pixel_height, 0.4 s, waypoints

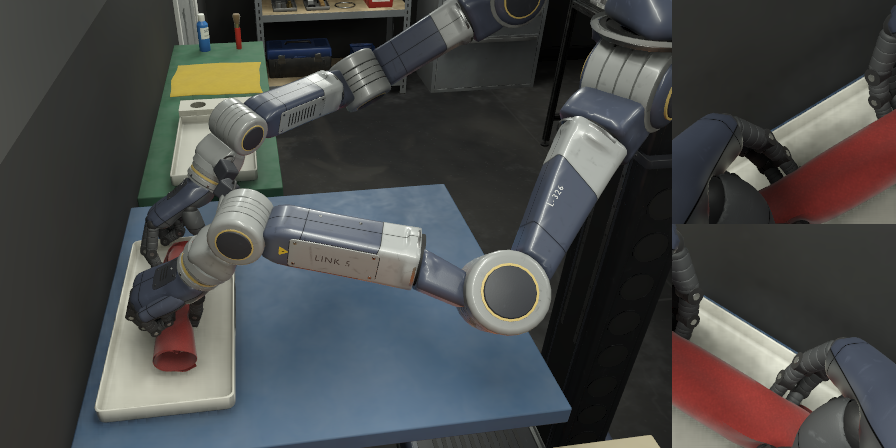R -248 592 757, 4 97 -22, -97 -1 -23, 36, tips 16 19 125, 25 71 126, 6 69 126, -10 43 56, -22 42 51. L -230 589 631, -4 97 23, 100 2 6, 35, tips 15 -20 125, 24 -71 126, 6 -70 126, -10 -43 56, -22 -42 51. Base. Camera 630, 0 56 83, 100 0 0

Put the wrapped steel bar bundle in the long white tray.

R171269030500500501485t502537488i497480494m499483493r500499501l501499501 L164325031500500501485t503465489i498519495m499516494r500500500l501501500 B500500500
